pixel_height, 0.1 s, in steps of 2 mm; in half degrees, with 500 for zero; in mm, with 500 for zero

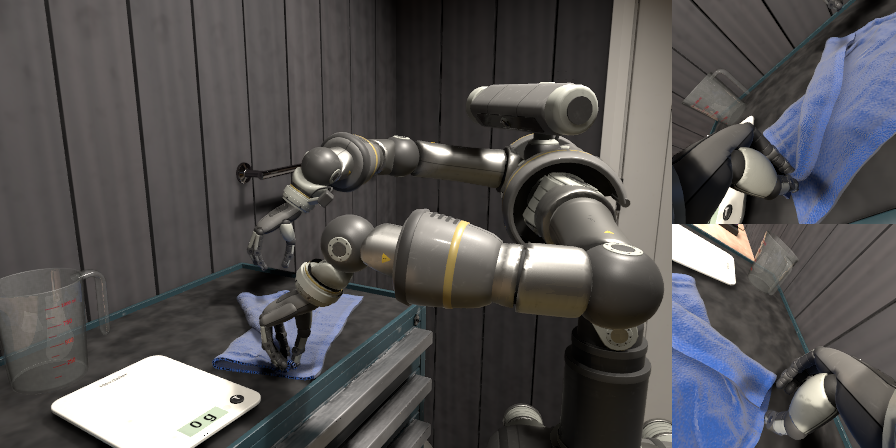R -123 316 1008, 0 100 0, -98 0 -21, 28, tips 13 20 104, 18 59 105, 3 61 105, -10 64 102, -23 66 92. L -74 366 727, 0 100 0, 94 0 -33, 0, tips 11 -30 106, 14 -44 106, 2 -43 106, -10 -39 102, -23 -40 92. Camera 1353, -1 23 97, 100 2 0

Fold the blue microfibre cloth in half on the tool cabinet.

R264280504500500501507t500495501i500503500m500502500r500501500l500500500 L289355493500500500499t503479492i502513495m501506497r500499500l500499500
